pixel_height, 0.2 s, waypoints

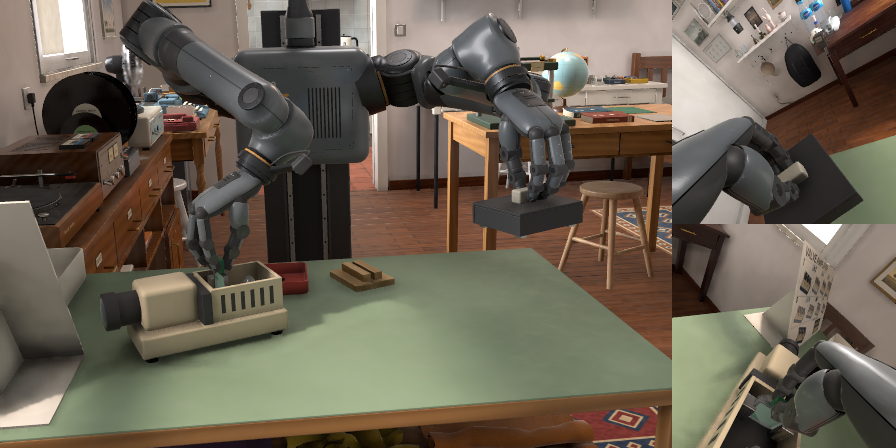R -182 335 1041, -6 100 -4, -91 -7 -40, 1, tips 17 37 124, 24 54 125, 6 56 124, -13 49 121. L 255 221 973, 3 100 -6, -45 7 89, 13, tips 17 -33 124, 25 -62 124, 6 -63 124, -13 -57 121. Base. Camera 452, -1 26 96, 100 3 0

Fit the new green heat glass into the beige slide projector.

R219266107500499500499t504517494i499488495m500494497r500501500 L528187231500500501487t502482494i499510497m500506497r500500500
